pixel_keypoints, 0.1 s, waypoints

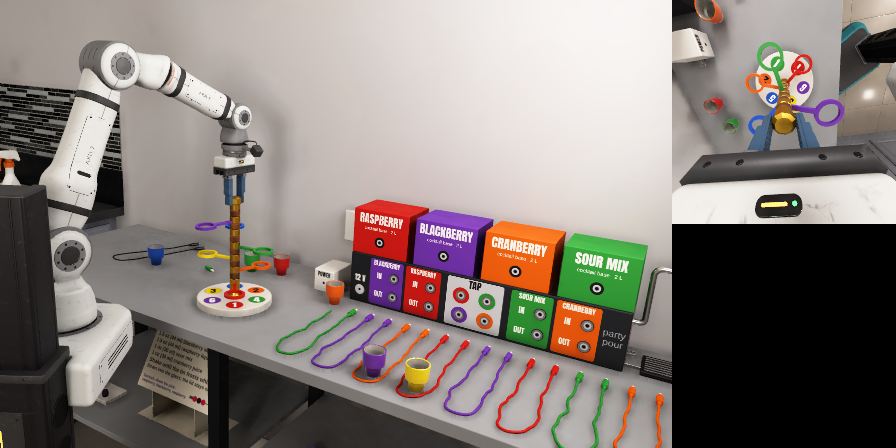R -276 -67 1584, -5 96 26, -57 19 -80, 33. Base. Camera 1518, 5 -97 -26

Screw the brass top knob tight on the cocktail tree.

R398397499406462490390462509 B500500500
